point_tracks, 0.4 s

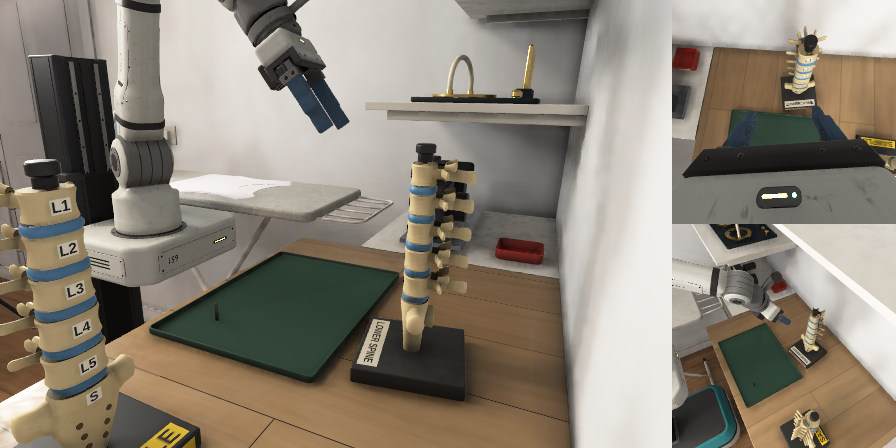R -6 -142 589, 54 84 8, -26 26 -93, 80. Camera 1163, 1 -96 -28
0: (281.7, 42.9, 0.579)
1: (339.4, 118.1, 0.635)
2: (319.5, 120.7, 0.543)

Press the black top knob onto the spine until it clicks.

done
